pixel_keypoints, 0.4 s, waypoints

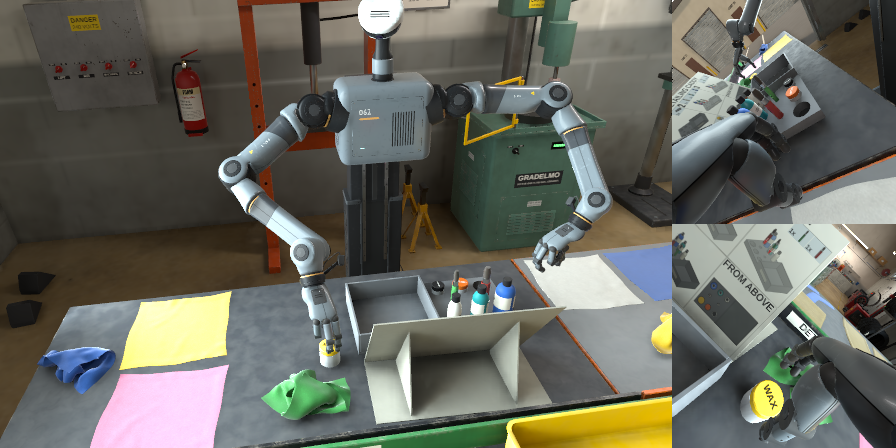R -21 285 1249, 3 87 50, 29 47 -83, 76, tips 17 0 124, 28 93 125, 6 93 125, -13 40 66. L 626 117 1432, 4 87 49, 95 -18 24, 44, tips 17 -16 124, 26 -77 125, 6 -77 124, -13 -41 66. Base. Camera 1782, -4 -87 -50

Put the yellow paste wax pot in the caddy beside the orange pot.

R490626515487661514496699515t500501500i500500500m500500500r500500499 L718505500719554499702560501t500500500i500501500m500500500r500500500 B500500500
